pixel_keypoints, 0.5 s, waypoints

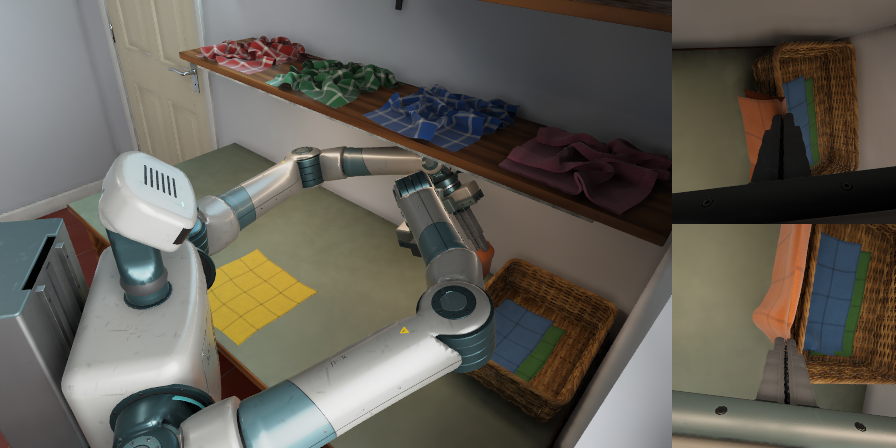R 241 139 1039, 33 78 52, 72 15 -68, 2. L 374 58 1166, 51 85 9, 57 -25 -78, 2. Base. Camera 1647, 4 -81 -58

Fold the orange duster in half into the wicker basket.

R612548478627609465633611468 L645489467672548472667550467 B500500500
